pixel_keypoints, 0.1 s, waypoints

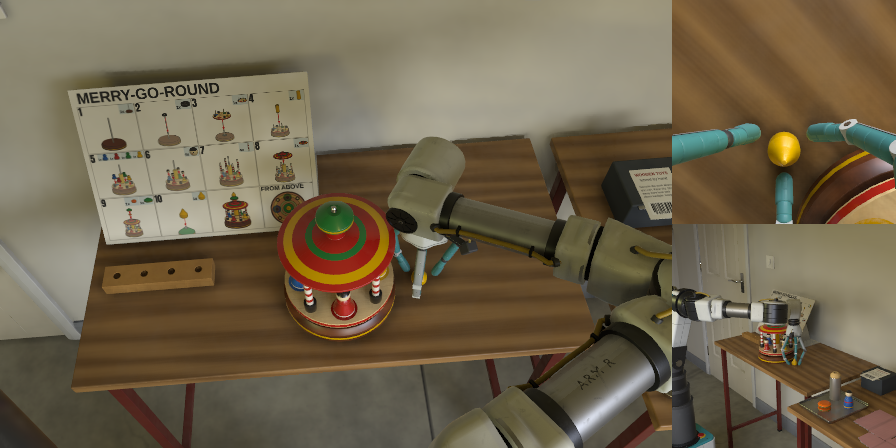R 151 94 1108, 5 58 81, -95 28 -14, 45, tips 0 -30 199, 25 15 199, -25 15 199. Base. Camera 979, -4 -58 -81

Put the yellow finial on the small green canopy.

R586521501595569501567582502t500502500i497498500m502498500 B500500500
